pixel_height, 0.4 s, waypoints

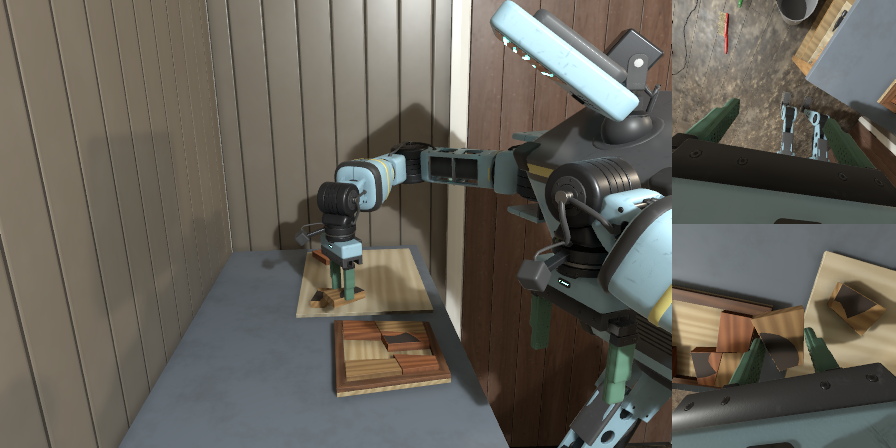R -4 463 1047, 1 100 0, -44 0 90, 52. L 268 342 533, 0 100 0, -29 0 96, 110. Base. Camera 545, -1 28 96, 100 4 0

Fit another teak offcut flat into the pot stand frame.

R357309082500540500490 L573362204 B500500500
